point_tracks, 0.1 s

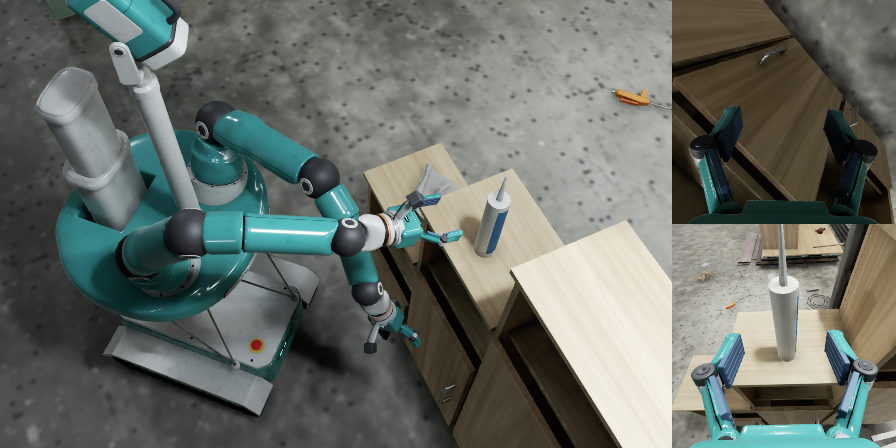R 222 -14 1511, 87 -17 47, 41 79 -46, 80. L 166 293 1916, 41 59 70, -80 -13 58, 81. Camera 2393, -2 -50 -87
0: (395.9, 226.2, 1.455)
1: (433.9, 196.8, 1.534)
2: (457.4, 235.8, 1.488)
10: (383.4, 314.1, 1.832)
11: (383.8, 333.8, 1.945)
12: (417.5, 342.6, 1.887)

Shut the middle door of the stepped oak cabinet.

done
